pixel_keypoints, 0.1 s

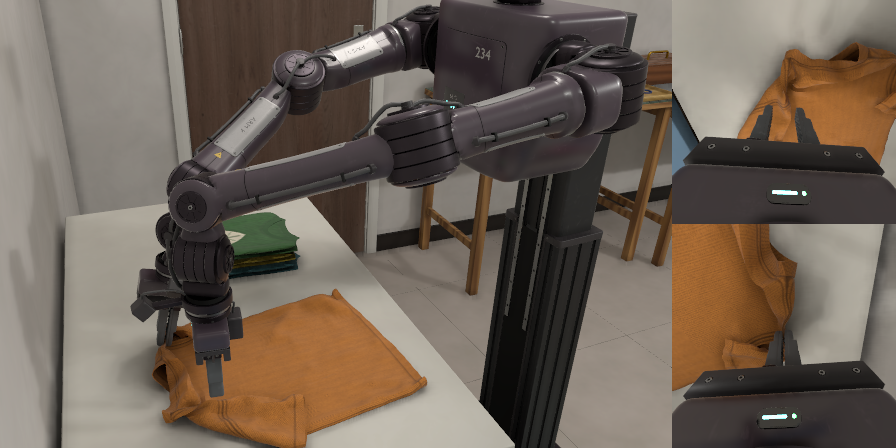R -299 197 1070, -23 91 34, -93 -10 -36, 2. L -179 230 912, -1 90 44, -24 -43 87, 32. Base. Camera 685, 1 -90 -44

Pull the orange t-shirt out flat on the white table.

R339576500334667499325667501 L373653520377734517381768519 B500500500
